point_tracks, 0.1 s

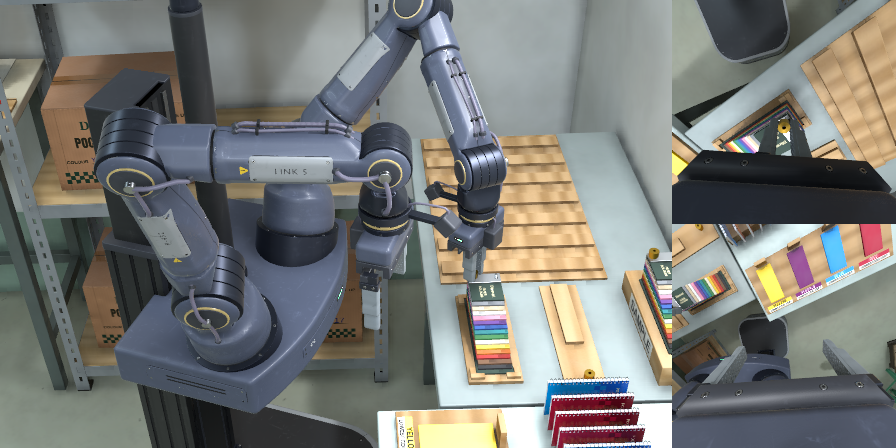R 69 94 1286, 4 79 61, -34 58 -74, 110. L 248 84 1674, 4 80 60, 64 -48 60, 16. Base. Camera 1170, -4 -79 -61
0: (384.3, 222.1, 1.213)
1: (398.1, 262.2, 1.334)
2: (370.1, 321.7, 1.238)
10: (476.1, 216.5, 1.602)
11: (477.9, 264.6, 1.685)
12: (466.9, 274.9, 1.663)
base: (0.000, 0.000, 0.000)

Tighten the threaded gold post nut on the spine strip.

0: (384.4, 222.1, 1.213)
1: (398.2, 262.3, 1.334)
2: (370.2, 321.7, 1.238)
10: (476.0, 216.2, 1.602)
11: (480.1, 262.2, 1.689)
12: (464.5, 276.8, 1.659)
